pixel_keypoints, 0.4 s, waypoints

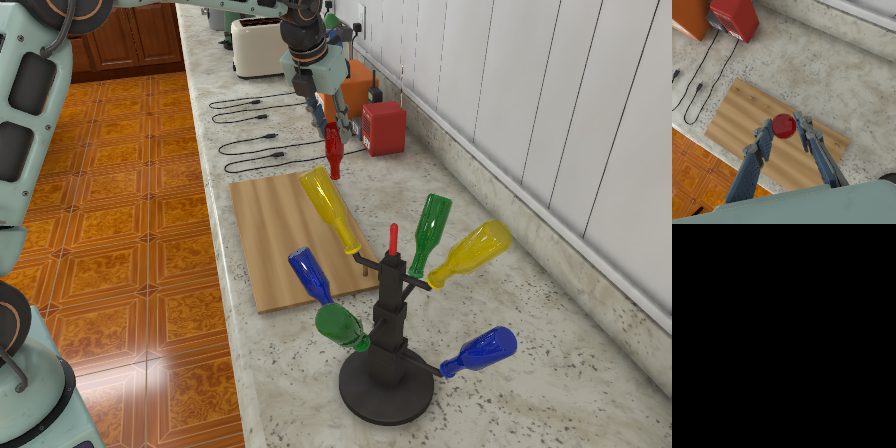R -5 -186 1006, 21 56 80, 86 28 -42, 37. Base. Camera 680, -2 -81 -58

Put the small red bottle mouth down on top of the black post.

R492260326497342344522352339 B500500500
